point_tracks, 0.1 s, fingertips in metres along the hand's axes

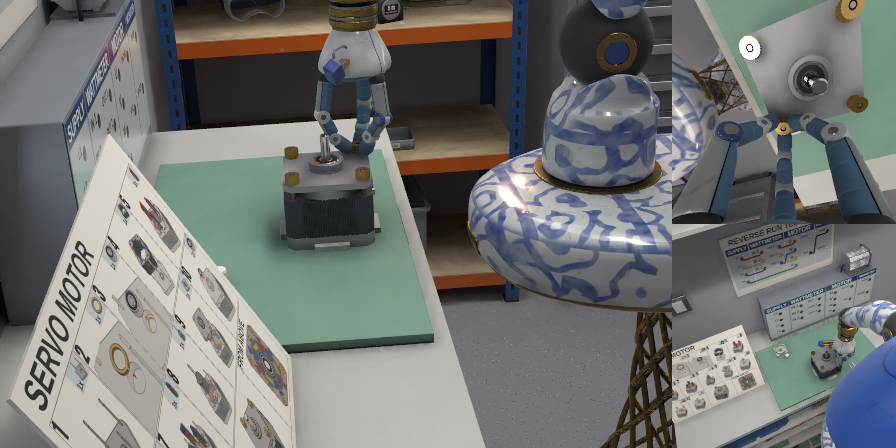R 27 -107 1307, 4 92 39, -69 -26 68, 12, tips 0 -15 147, 12 7 147, -11 8 146. Base. Camera 583, -5 -90 -43
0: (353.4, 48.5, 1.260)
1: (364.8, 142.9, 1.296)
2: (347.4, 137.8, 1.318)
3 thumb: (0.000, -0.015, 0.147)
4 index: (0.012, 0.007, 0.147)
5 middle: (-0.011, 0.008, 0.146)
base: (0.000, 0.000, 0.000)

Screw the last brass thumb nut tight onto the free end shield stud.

0: (355.3, 48.1, 1.261)
1: (359.0, 142.3, 1.299)
2: (354.9, 137.6, 1.317)
3 thumb: (0.000, -0.002, 0.141)
4 index: (-0.002, -0.001, 0.139)
5 middle: (0.001, -0.002, 0.139)
